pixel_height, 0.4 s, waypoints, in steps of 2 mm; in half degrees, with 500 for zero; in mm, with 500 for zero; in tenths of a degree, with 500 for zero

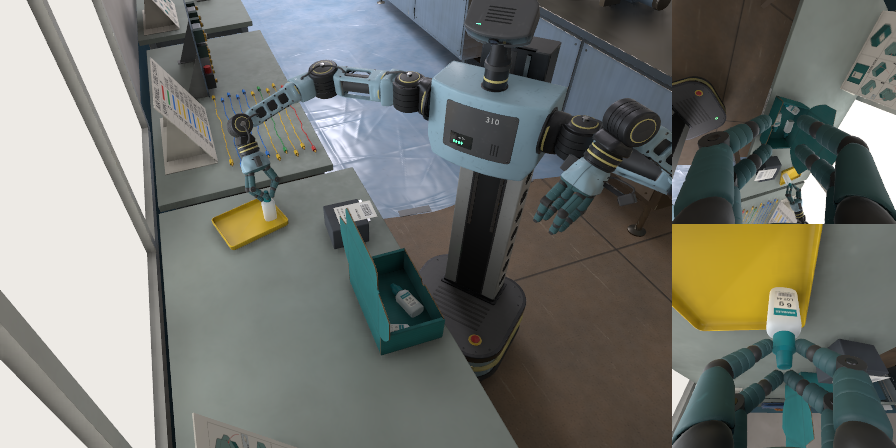R -264 933 1136, 29 83 -48, 85 0 53, 19, tips 19 -17 130, 19 18 131, -19 7 127, -19 -8 127. L 382 673 699, -45 88 -16, -67 -46 -58, 26, tips 19 21 131, 19 -21 131, -19 -21 131, -19 20 131. Base. Camera 1820, -4 68 73, 100 6 0

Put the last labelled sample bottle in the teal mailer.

R265180472499498501485t500509497i500487495m500498499r500501499 L551220574500500500501t500500500i500499501m500500500r500500500 B500500500
